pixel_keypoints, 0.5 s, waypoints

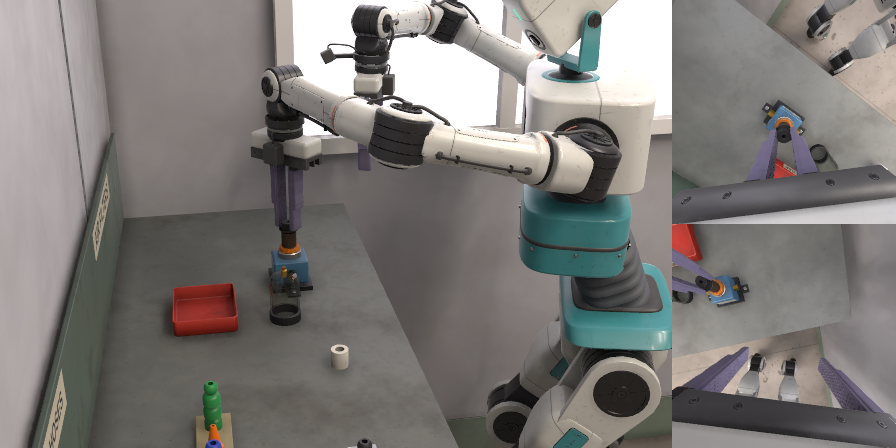R 69 -142 1727, 1 92 39, 20 -39 90, 128. L -88 -6 1600, 1 92 40, 80 23 -55, 24. Camera 748, -1 -92 -39

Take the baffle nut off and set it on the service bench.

R534305500 L450400500457491509447493490
